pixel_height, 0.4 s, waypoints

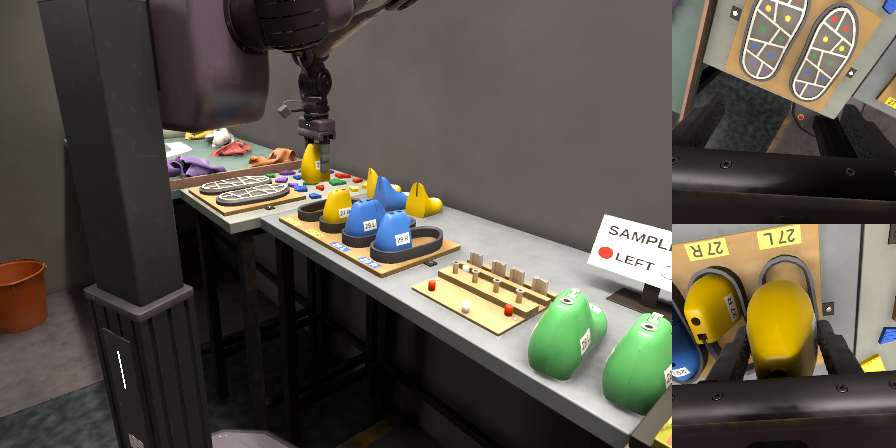R -50 275 1172, 1 100 0, -54 0 84, 60. L -327 102 1411, 0 100 0, 84 0 -55, 110. Base. Camera 430, 0 35 94, 100 0 0

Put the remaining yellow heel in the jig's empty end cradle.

R315185097501492500490 L226089329500500500500 B500500500
